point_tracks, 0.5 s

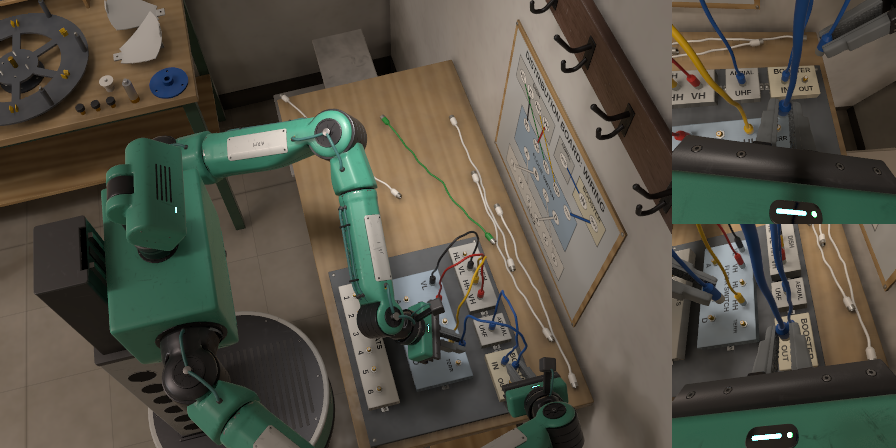R 365 294 1420, -12 -31 94, 97 -24 5, 13. L 254 248 1454, 81 31 50, -4 87 -49, 13. Base. Camera 1542, -9 -49 -87
0: (539.0, 400.5, 1.306)
1: (507.7, 370.2, 1.419)
2: (523.4, 366.2, 1.420)
10: (413.7, 328.9, 1.394)
11: (457.8, 350.3, 1.445)
12: (457.0, 335.1, 1.462)
base: (0.000, 0.000, 0.000)

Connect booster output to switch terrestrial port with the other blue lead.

0: (533.1, 409.5, 1.363)
1: (506.6, 379.0, 1.476)
2: (515.7, 376.7, 1.477)
10: (413.1, 340.3, 1.449)
11: (455.4, 357.6, 1.504)
12: (454.9, 348.7, 1.514)
